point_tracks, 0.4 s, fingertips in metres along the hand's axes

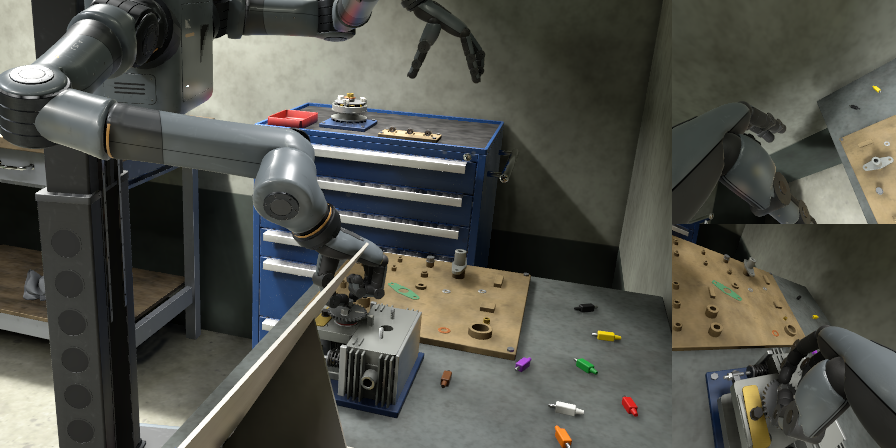R 21 114 1025, -1 93 37, 89 -16 42, 0, tips 17 35 107, 25 56 109, 6 44 72, -13 40 64. L 204 -283 1373, -5 95 32, -99 -7 7, 96, tips 17 13 122, 29 -106 123, 6 -107 125, -18 -107 121. Base. Camera 522, 4 -95 -32
0: (351.5, 224.5, 0.981)
1: (343.6, 305.5, 1.021)
2: (356.2, 302.6, 1.029)
3 thumb: (0.017, 0.035, 0.107)
4 index: (0.025, 0.056, 0.109)
5 middle: (0.006, 0.044, 0.072)
6 ring: (-0.013, 0.040, 0.064)
10: (449.6, 6.1, 1.335)
11: (412.7, 70.8, 1.377)
12: (474.7, 74.3, 1.369)
13 thumb: (0.017, 0.013, 0.122)
14 index: (0.029, -0.106, 0.123)
15 middle: (0.006, -0.107, 0.125)
16 ring: (-0.018, -0.107, 0.121)
base: (0.000, 0.000, 0.000)

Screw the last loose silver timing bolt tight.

0: (348.2, 224.4, 0.983)
1: (341.3, 304.3, 1.026)
2: (355.5, 305.1, 1.023)
3 thumb: (0.018, 0.042, 0.104)
4 index: (0.024, 0.049, 0.105)
5 middle: (0.006, 0.044, 0.067)
6 ring: (-0.013, 0.040, 0.059)
10: (449.5, 6.0, 1.335)
11: (412.5, 70.7, 1.377)
12: (474.5, 74.2, 1.369)
